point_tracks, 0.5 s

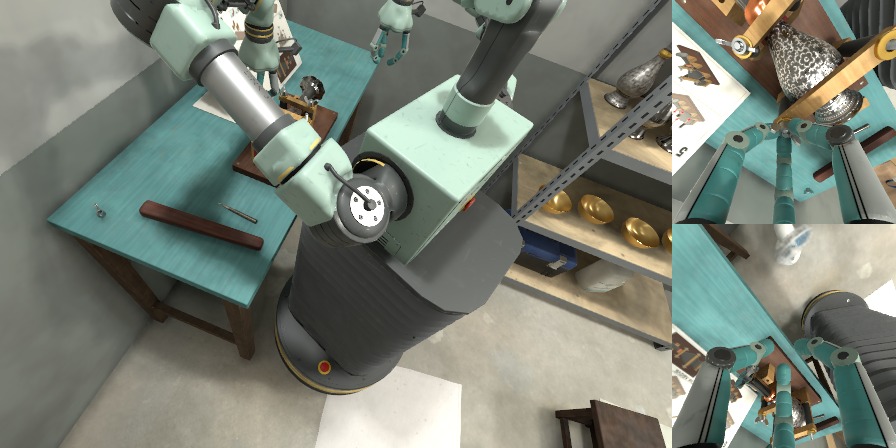R 137 -482 936, -18 53 83, 10 85 -52, 28, tips 0 -22 147, 19 11 147, -19 11 147. L -193 -324 820, -19 53 83, 82 54 -16, 10, tips 0 15 146, 5 -11 147, -10 -6 144. Base. Camera 1522, 18 -53 -83
0: (396.5, 11.7, 0.837)
1: (380.9, 51.4, 0.949)
2: (383.7, 60.9, 0.924)
3: (0.000, -0.022, 0.147)
4: (0.019, 0.011, 0.147)
5: (-0.019, 0.011, 0.147)
10: (258.3, 48.5, 0.720)
11: (263.3, 97.6, 0.817)
12: (254.1, 92.0, 0.822)
13: (0.000, 0.015, 0.146)
14: (0.005, -0.011, 0.147)
15: (-0.010, -0.006, 0.144)
base: (0.000, 0.000, 0.000)

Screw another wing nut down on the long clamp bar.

0: (396.5, 11.7, 0.837)
1: (380.9, 51.4, 0.949)
2: (383.8, 61.0, 0.924)
3: (0.000, -0.021, 0.146)
4: (0.018, 0.010, 0.146)
10: (258.7, 48.9, 0.720)
11: (260.5, 97.7, 0.815)
12: (257.8, 92.7, 0.824)
13: (0.000, 0.002, 0.140)
14: (-0.005, 0.011, 0.135)
15: (0.001, 0.000, 0.137)
